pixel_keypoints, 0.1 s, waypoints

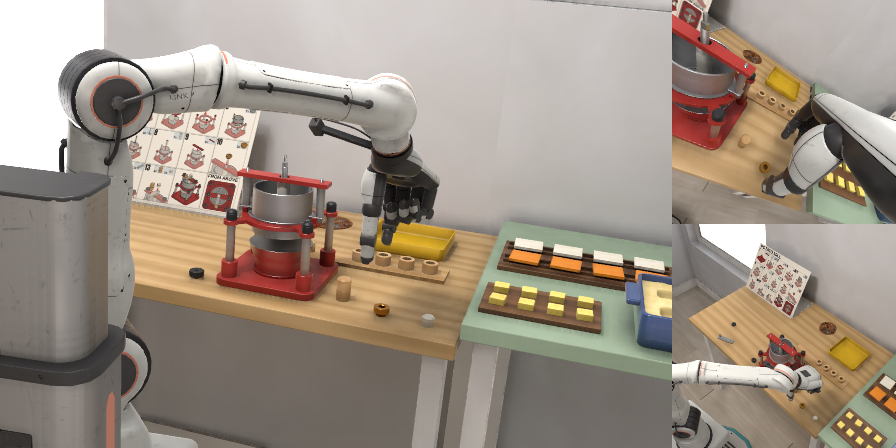R 77 29 1480, -11 94 33, 37 -26 89, 60, tips 21 1 177, 22 104 178, 9 62 105, -14 57 94, -30 55 85. Base. Camera 596, 8 -95 -30

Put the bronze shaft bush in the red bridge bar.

R558448500540557504553537500t500508500i500499500m500499500r500500500l500500499 B500501500
